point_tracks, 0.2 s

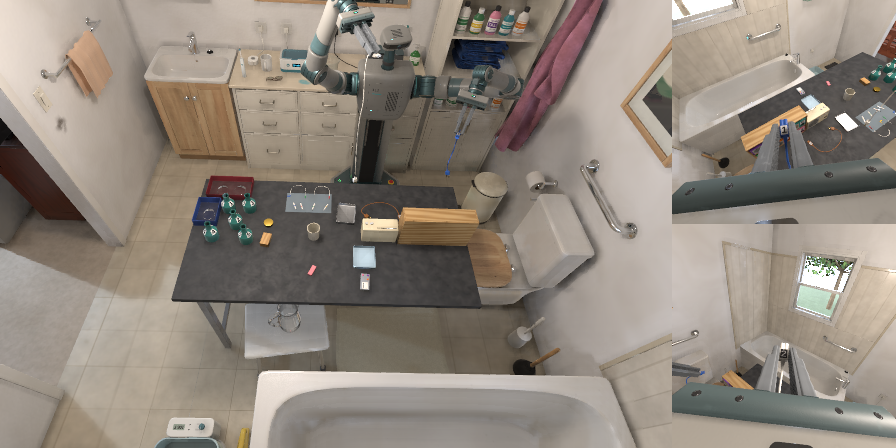R 134 -613 1308, 46 87 -19, -86 38 -33, 17. L 547 -410 1634, -35 93 13, -90 -37 22, 17. Base. Camera 1592, 4 -59 -81
0: (357.1, 23.8, 1.330)
1: (377.3, 48.7, 1.314)
2: (368.5, 51.1, 1.302)
10: (469.3, 104.0, 1.618)
11: (454.5, 129.1, 1.638)
12: (462.7, 131.7, 1.630)
base: (0.000, 0.000, 0.000)

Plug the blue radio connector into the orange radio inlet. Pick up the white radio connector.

0: (357.1, 23.8, 1.330)
1: (375.3, 49.3, 1.311)
2: (370.6, 50.5, 1.304)
10: (469.3, 104.0, 1.618)
11: (456.4, 129.6, 1.636)
12: (460.8, 131.0, 1.631)
